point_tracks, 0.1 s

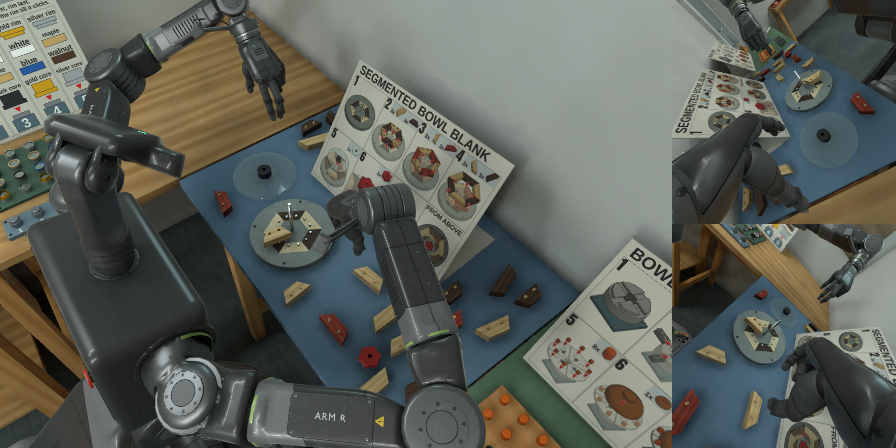R 22 26 957, 9 57 82, -53 -67 52, 29, tips 15 16 125, 15 77 126, 6 43 75, -10 40 66, -21 39 60. L -170 -285 1195, 1 62 79, -59 -63 50, 96, tips 15 12 123, 24 -105 124, 6 -106 125, -10 -40 66, -22 -39 60. Base. Camera 931, -1 -61 -79
0: (341.5, 197.8, 0.859)
1: (354.2, 246.2, 0.944)
2: (339.8, 228.2, 0.970)
3: (0.015, 0.016, 0.125)
4: (0.015, 0.077, 0.126)
5: (0.006, 0.043, 0.075)
6: (-0.010, 0.040, 0.066)
7: (-0.021, 0.039, 0.060)
10: (255.3, 55.3, 1.101)
11: (249.4, 87.8, 1.225)
12: (275.2, 113.5, 1.166)
13: (0.015, 0.012, 0.123)
14: (0.024, -0.105, 0.124)
15: (0.006, -0.106, 0.125)
16: (-0.010, -0.040, 0.066)
17: (-0.022, -0.039, 0.060)
base: (0.000, 0.000, 0.000)

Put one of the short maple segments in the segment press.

0: (314.2, 191.0, 0.875)
1: (330.2, 237.6, 0.962)
2: (318.1, 221.1, 0.986)
3: (0.015, 0.018, 0.125)
4: (0.015, 0.074, 0.126)
10: (255.3, 55.3, 1.101)
11: (249.4, 87.9, 1.225)
12: (275.2, 113.6, 1.167)
14: (0.024, -0.106, 0.124)
15: (0.005, -0.106, 0.125)
17: (-0.021, -0.039, 0.060)
